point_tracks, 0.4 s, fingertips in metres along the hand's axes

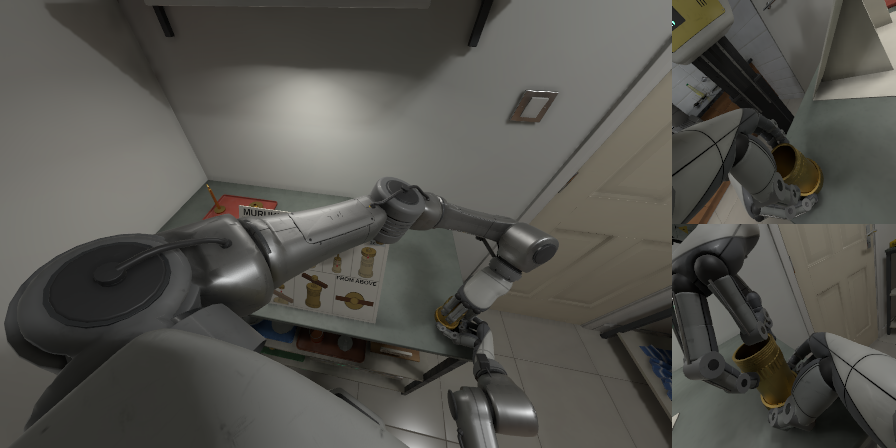R 330 276 655, -46 -16 87, 84 -39 38, 37, tips 13 14 134, 16 87 135, 7 48 68, -11 46 60. L 327 223 607, -1 68 74, 79 -45 42, 60, tips 12 -13 134, 26 -89 136, 7 -88 136, -11 -43 71. Base. Head 32 47. Camera 684, 0 -68 -73
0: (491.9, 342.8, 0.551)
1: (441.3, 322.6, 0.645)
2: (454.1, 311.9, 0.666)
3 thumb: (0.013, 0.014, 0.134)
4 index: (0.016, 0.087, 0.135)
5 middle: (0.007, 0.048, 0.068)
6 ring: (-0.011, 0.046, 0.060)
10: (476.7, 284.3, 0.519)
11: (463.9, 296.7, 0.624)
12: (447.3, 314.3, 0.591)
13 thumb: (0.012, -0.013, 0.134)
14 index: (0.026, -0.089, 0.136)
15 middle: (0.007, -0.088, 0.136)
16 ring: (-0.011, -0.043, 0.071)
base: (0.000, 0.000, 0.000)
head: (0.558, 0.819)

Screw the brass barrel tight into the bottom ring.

0: (491.6, 343.5, 0.552)
1: (443.0, 321.9, 0.649)
2: (452.5, 313.8, 0.665)
3 thumb: (0.014, 0.041, 0.129)
4 index: (0.020, 0.059, 0.129)
10: (477.0, 284.4, 0.519)
11: (463.9, 297.1, 0.623)
12: (448.2, 314.5, 0.590)
13 thumb: (0.012, -0.015, 0.134)
14 index: (0.026, -0.087, 0.136)
15 middle: (0.007, -0.086, 0.135)
16 ring: (-0.011, -0.044, 0.071)
